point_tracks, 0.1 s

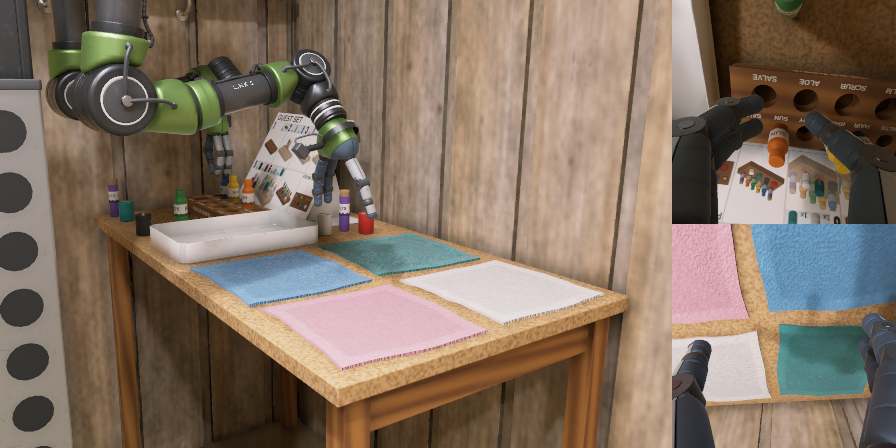R 17 -37 1140, 13 94 32, -58 -19 80, 126, tips 0 -75 146, 12 74 147, -12 74 147. L -302 -141 1605, 0 98 20, -56 -17 81, 36, tips 0 27 146, 12 -26 147, -12 -26 147. Base. Camera 1167, 1 -97 -22
0: (335.5, 137.0, 1.102)
1: (369.6, 209.4, 1.082)
2: (321.7, 196.2, 1.198)
3: (0.000, -0.075, 0.146)
4: (0.012, 0.074, 0.147)
5: (-0.012, 0.074, 0.147)
10: (213.8, 119.4, 1.580)
11: (211.4, 166.3, 1.627)
12: (220.5, 168.5, 1.582)
13: (0.000, 0.027, 0.146)
14: (0.012, -0.026, 0.147)
15: (-0.012, -0.026, 0.147)
base: (0.000, 0.000, 0.000)

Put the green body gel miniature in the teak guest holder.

0: (335.7, 137.0, 1.102)
1: (369.8, 209.4, 1.082)
2: (321.9, 196.2, 1.198)
10: (195.1, 122.4, 1.551)
11: (192.5, 169.8, 1.600)
12: (201.8, 172.5, 1.552)
13: (0.000, 0.029, 0.146)
14: (0.012, -0.028, 0.147)
15: (-0.012, -0.028, 0.147)
